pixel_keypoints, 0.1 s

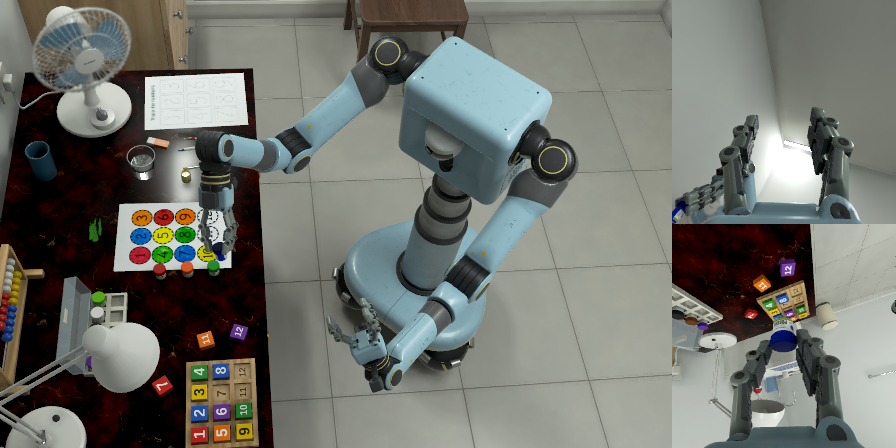R -266 54 1759, 0 97 26, 98 5 -19, 30. L 23 183 1562, -36 -62 -70, 92 -38 -13, 60. Camera 1753, 7 -55 -83

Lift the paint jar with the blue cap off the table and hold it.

R393463485393542480407541484 L528674505529608513493633506
